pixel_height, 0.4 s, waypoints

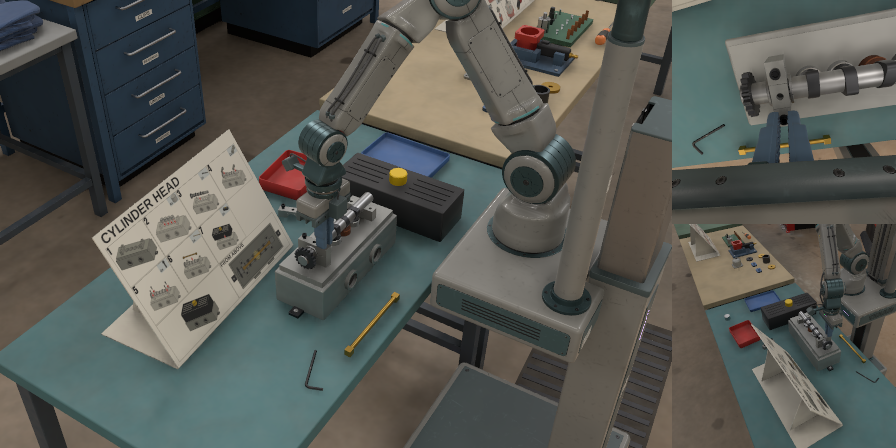R -24 987 1215, 0 100 -1, 60 0 80, 8. Camera 1144, 0 61 79, 100 0 0

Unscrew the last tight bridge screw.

R323238157500607500514
